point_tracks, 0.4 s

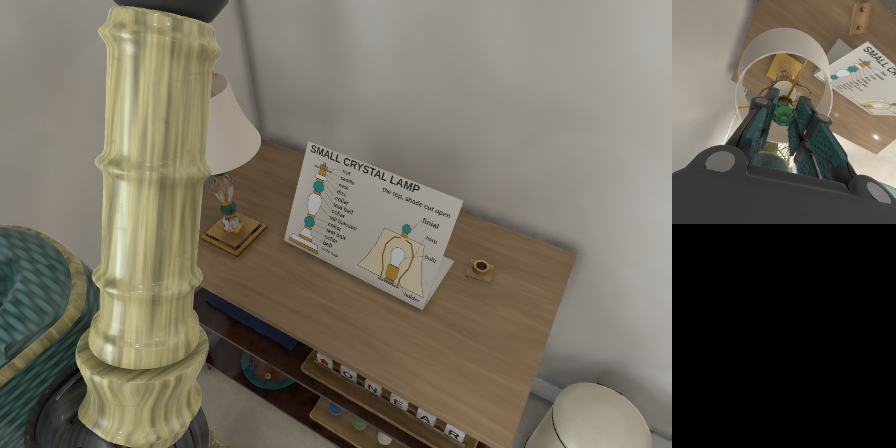R -295 -316 969, 2 70 71, 94 22 -25, 23. Base. Camera 943, -3 -70 -71
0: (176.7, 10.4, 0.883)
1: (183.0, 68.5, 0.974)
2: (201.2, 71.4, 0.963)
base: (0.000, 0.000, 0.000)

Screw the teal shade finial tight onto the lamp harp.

0: (175.9, 8.3, 0.880)
1: (184.1, 67.1, 0.970)
2: (198.8, 69.3, 0.962)
